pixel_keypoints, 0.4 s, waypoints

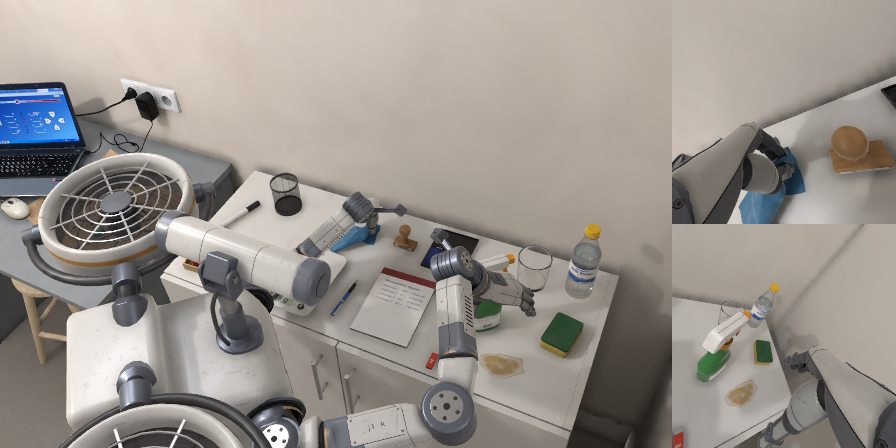R 318 174 1308, 10 71 70, 95 -27 14, 96, tips 15 -12 123, 21 106 124, 4 106 125, -13 107 122, -28 104 102. L 99 16 1792, 9 68 73, -12 73 -67, 0, tips 18 -45 122, 20 -57 126, 5 -49 123, -10 -43 56, -22 -42 51. Camera 1303, -10 -71 -70

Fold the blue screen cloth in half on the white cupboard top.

R661569500 L531449483533495490535486489t502473486i499519492m500510494r500500500l500500500
